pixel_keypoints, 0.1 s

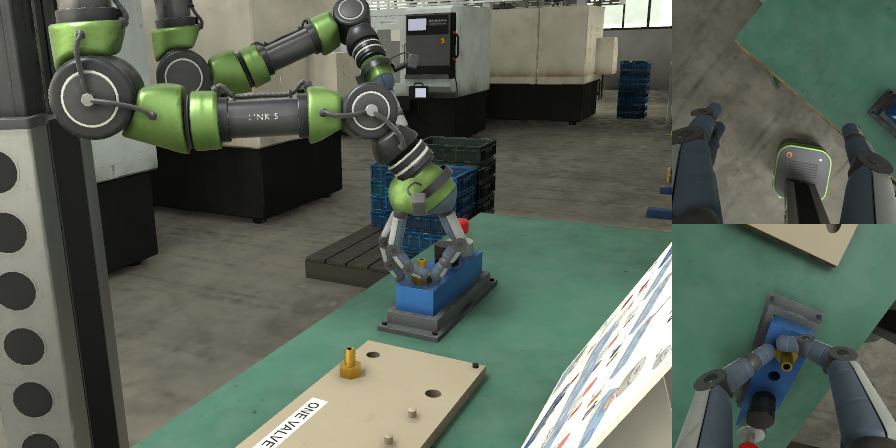R 122 67 951, 4 97 25, -100 2 9, 18, tips 0 -18 143, 12 1 138, -12 33 148. L 127 -184 1340, 40 86 31, 9 30 -95, 126, tips 0 75 145, 12 -74 147, -12 -74 147. Base. Camera 397, -3 -96 -26

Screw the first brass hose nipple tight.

R585443506597568507573568507t500499501i500511506m500492499 L540275501570369501557350501 B500500500
